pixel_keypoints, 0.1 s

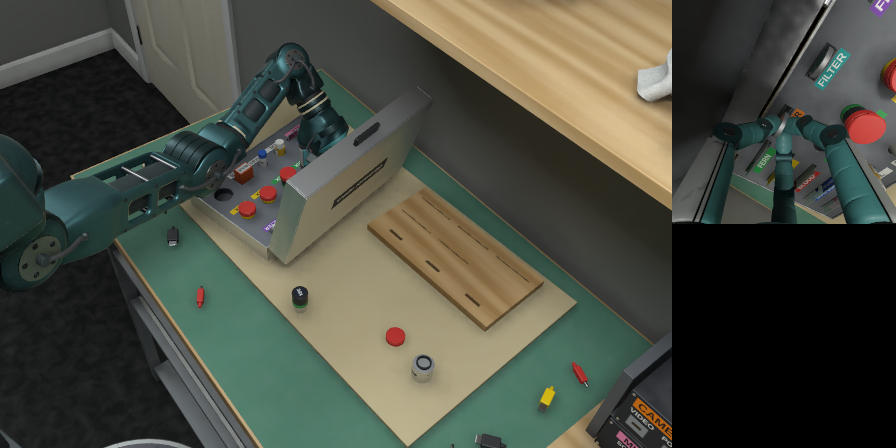R -16 -96 1379, 8 69 72, -76 -43 49, 3, tips 0 -13 153, 7 4 152, -7 4 151. Base. Camera 1900, 1 -67 -75

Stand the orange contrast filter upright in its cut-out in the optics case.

R485357502494431503488426501t500510495i490494494m507496496 B500500500
